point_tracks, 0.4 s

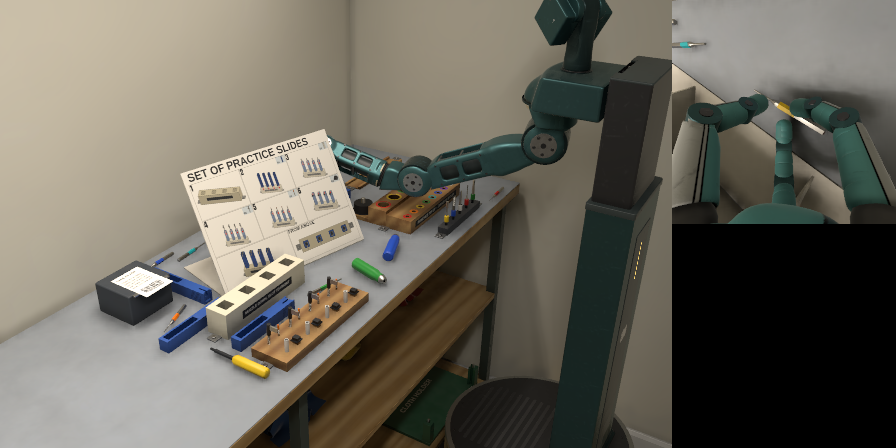R -193 -20 1986, -47 87 14, 73 30 62, 23, tips 0 -27 152, 14 8 153, -13 8 152. Base. Camera 922, -2 -89 -46
0: (284.0, 176.1, 1.969)
1: (257.0, 213.0, 1.973)
2: (269.5, 217.8, 1.999)
3: (0.000, -0.027, 0.152)
4: (0.014, 0.008, 0.153)
5: (-0.013, 0.008, 0.152)
base: (0.000, 0.000, 0.000)

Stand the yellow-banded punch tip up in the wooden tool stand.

0: (284.4, 179.8, 1.975)
1: (257.4, 216.5, 1.978)
2: (269.9, 221.3, 2.004)
